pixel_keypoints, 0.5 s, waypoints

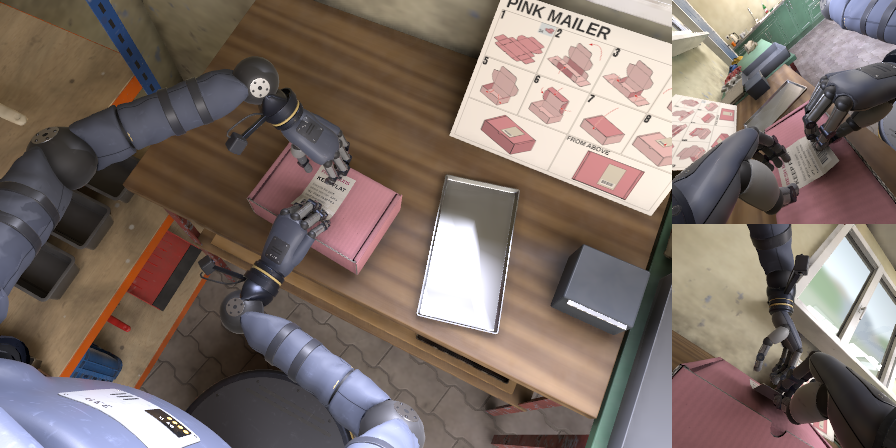R -48 -25 967, 49 -44 75, 26 -75 -61, 0, tips 16 42 124, 22 51 126, 4 53 125, -13 48 121, -28 49 109. L -31 -96 978, 5 38 93, -88 -41 21, 31, tips 15 -24 124, 21 -69 125, 4 -70 125, -12 -70 122, -28 -73 109. Base. Camera 981, -6 -37 -93

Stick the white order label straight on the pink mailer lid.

R436523501472484501474472501t503517493i498486494m500494497r501495498l500501500 L490397535483436531505451532t501500500m500500500l500500500 B500500500
